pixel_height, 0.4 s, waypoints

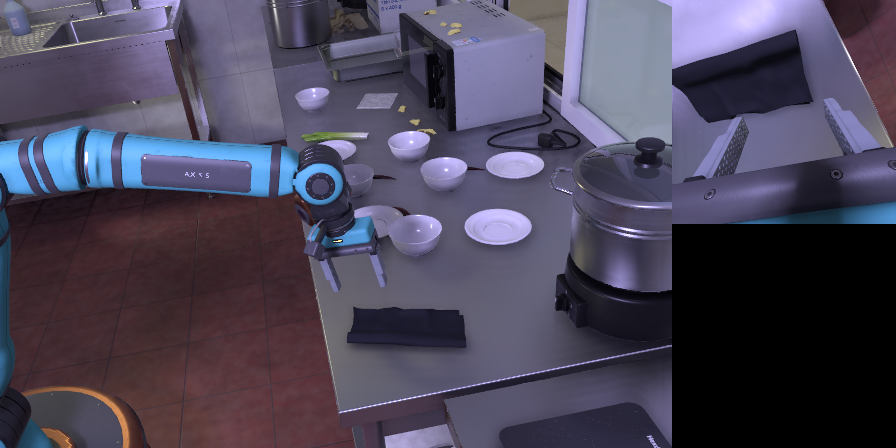R -50 710 945, 18 98 -4, -95 19 24, 79. Camera 800, -7 52 85, 99 13 0

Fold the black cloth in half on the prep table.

R391255149505502519530
